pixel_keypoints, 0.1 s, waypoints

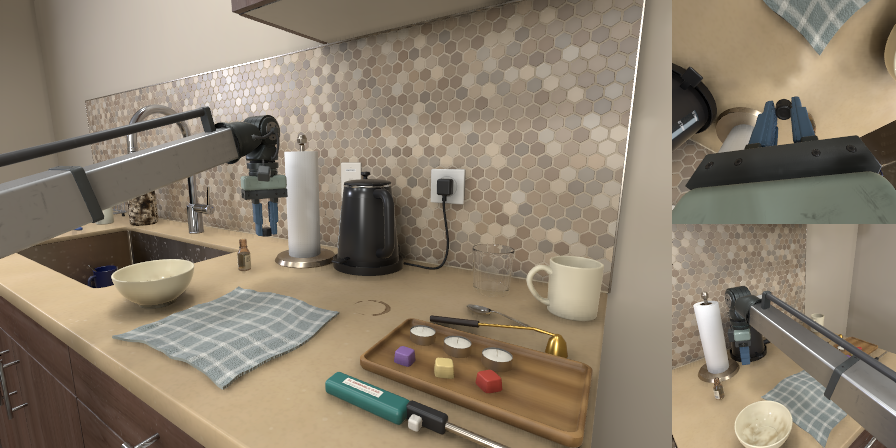R -160 12 871, 2 98 19, -92 9 -37, 23. Camera 291, -2 -98 -19

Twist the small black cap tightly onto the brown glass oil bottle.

R423421512430498508422500515
